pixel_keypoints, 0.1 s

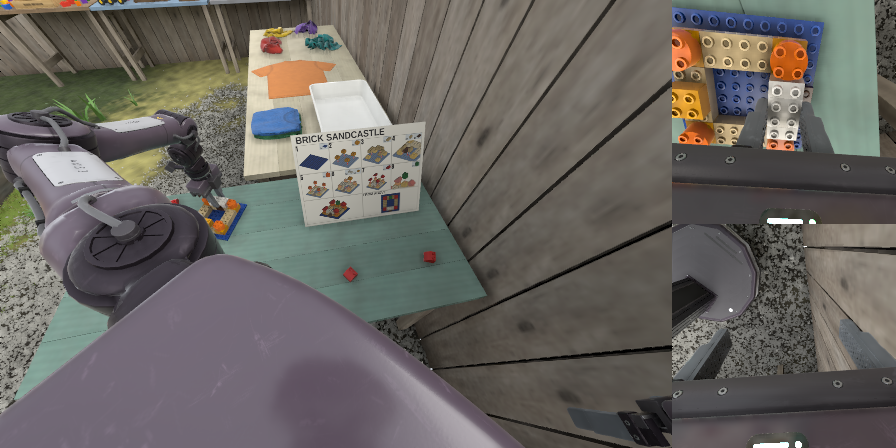R 373 243 288, 0 56 83, 100 -8 5, 110. L -421 -86 801, 0 57 82, 20 -81 56, 31. Base. Head 39 55. Camera 661, 0 -57 -82

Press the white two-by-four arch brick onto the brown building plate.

R898809498 L366428507384462495382468517 B500500500 E499500
